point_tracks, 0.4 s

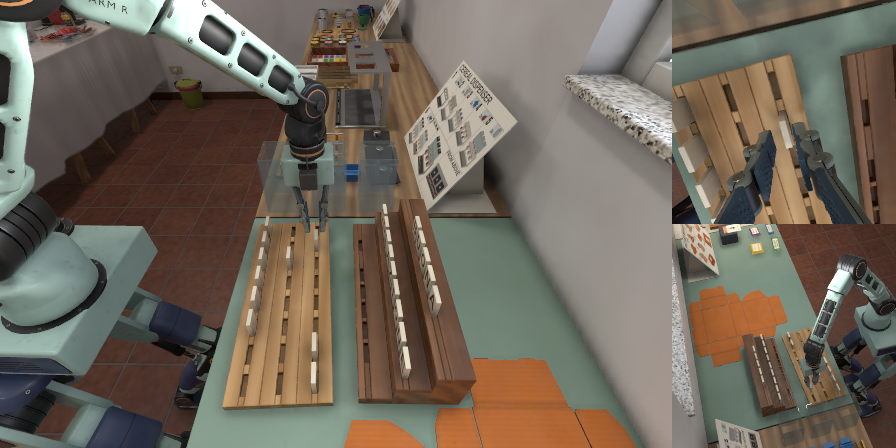R -49 -4 714, 2 72 69, 100 -4 1, 22. Base. Camera 580, -2 -73 -69
0: (309.2, 177.5, 0.631)
1: (304.2, 221.7, 0.713)
2: (322.7, 220.9, 0.714)
base: (0.000, 0.000, 0.000)

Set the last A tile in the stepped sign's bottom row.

0: (311.1, 190.3, 0.652)
1: (306.0, 231.7, 0.735)
2: (323.9, 231.0, 0.735)
